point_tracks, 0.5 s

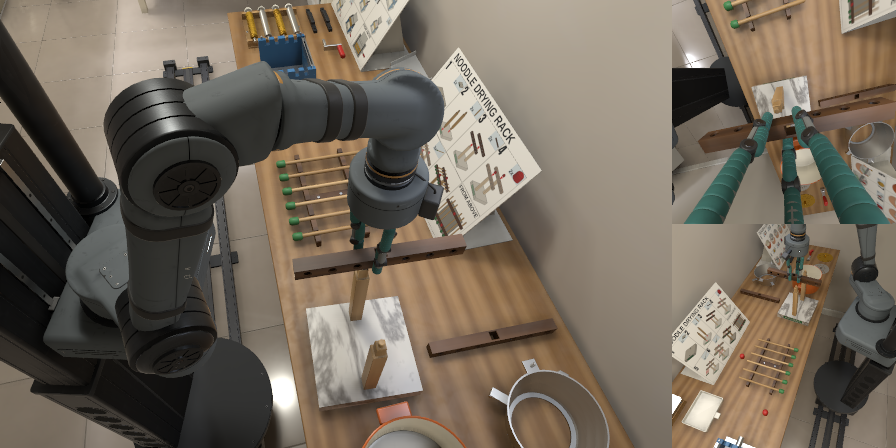R 61 46 710, -3 57 82, 76 -52 39, 36. Base. Camera 900, 3 -58 -82
0: (381.3, 207.0, 0.611)
1: (360.1, 261.2, 0.699)
2: (385.2, 242.2, 0.721)
base: (0.000, 0.000, 0.000)

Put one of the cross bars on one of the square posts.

0: (365.8, 209.6, 0.630)
1: (354.0, 256.2, 0.725)
2: (363.1, 249.7, 0.732)
